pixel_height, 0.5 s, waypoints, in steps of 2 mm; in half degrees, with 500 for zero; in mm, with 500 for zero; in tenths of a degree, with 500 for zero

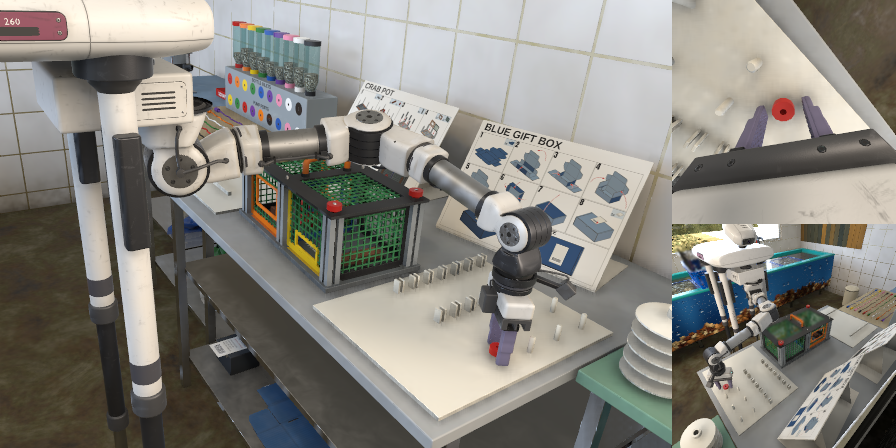R 317 581 824, 0 100 0, -1 0 -100, 49. Base. Camera 1405, 3 41 91, 100 -6 0

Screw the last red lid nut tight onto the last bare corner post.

R498344415500501501451 B500500500
